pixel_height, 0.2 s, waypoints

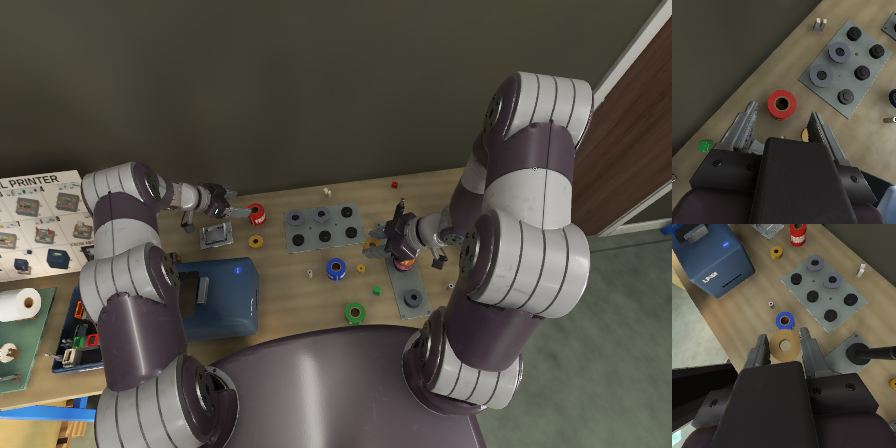R 88 682 372, -63 75 22, 34 0 94, 43. L -289 783 562, 51 75 42, 63 0 -78, 71. Base. Camera 902, 0 85 53, 100 0 0

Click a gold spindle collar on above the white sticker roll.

R392232235500515499488 L238203119 B500500500
